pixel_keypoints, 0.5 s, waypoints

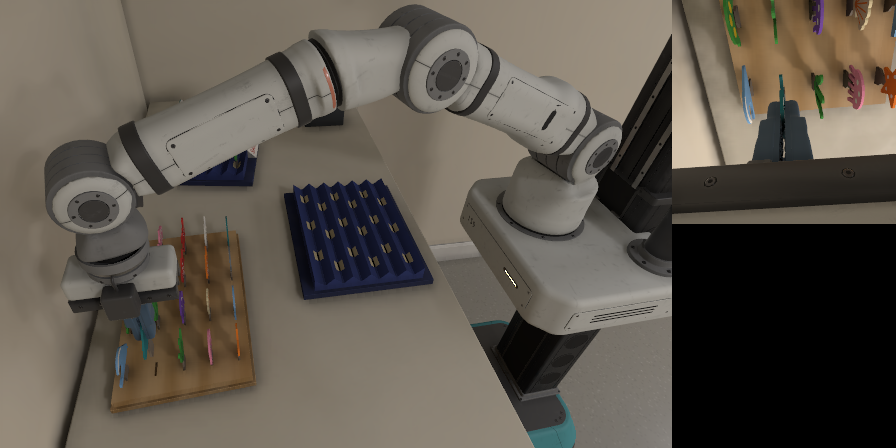R -245 133 554, -6 75 66, 97 -11 22, 2. Base. Camera 590, 6 -75 -65

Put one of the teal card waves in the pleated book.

R354455552363562546376559544 B500500500
